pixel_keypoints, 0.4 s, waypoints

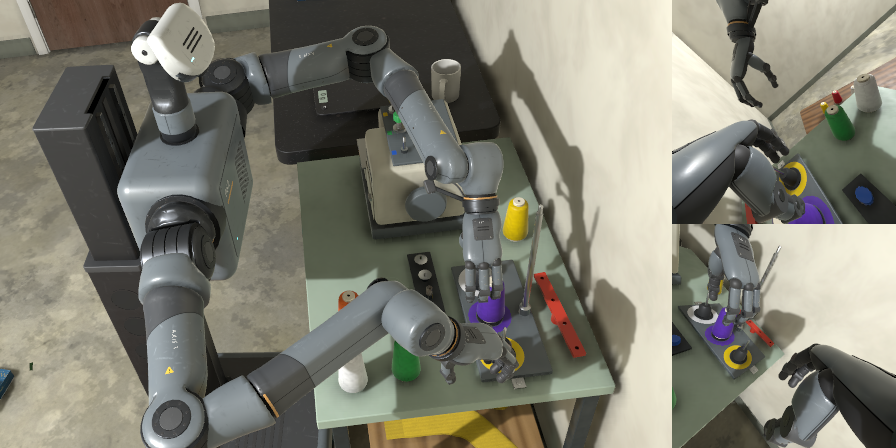R 220 236 1177, 8 71 70, 94 -29 19, 56, tips 17 10 123, 27 83 125, 6 83 125, -16 83 121. L 255 104 1347, 9 71 70, -1 -70 71, 58, tips 17 -9 124, 27 -84 125, 6 -84 125, -16 -84 121. Camera 1184, -8 -71 -70

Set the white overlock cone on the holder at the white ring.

R638647500613725500653704499t499500500i501500500m500500500r500500500 L564562463568602467563656465t500500500i500500500m500500500r500501500
